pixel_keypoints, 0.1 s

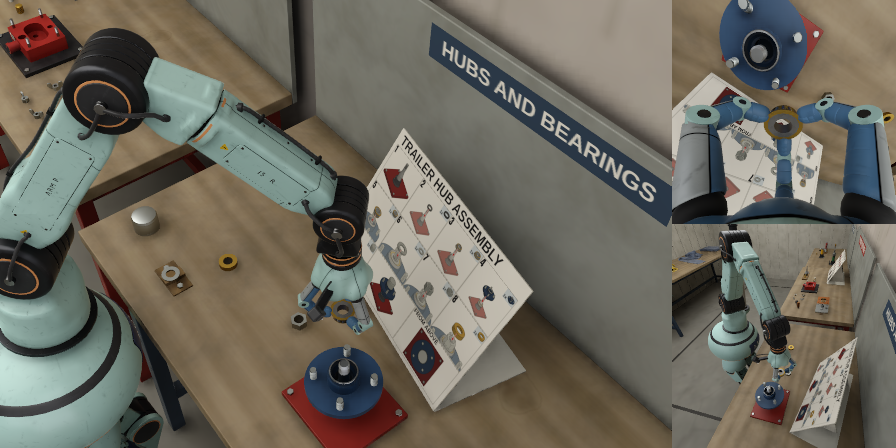R 11 147 1291, 1 66 75, -57 -61 55, 34, tips 0 -26 132, 21 12 132, -21 12 132. Base. Camera 1242, -1 -67 -75

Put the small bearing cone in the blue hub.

R511594468518674472504649467t500506497i491495495m508495496
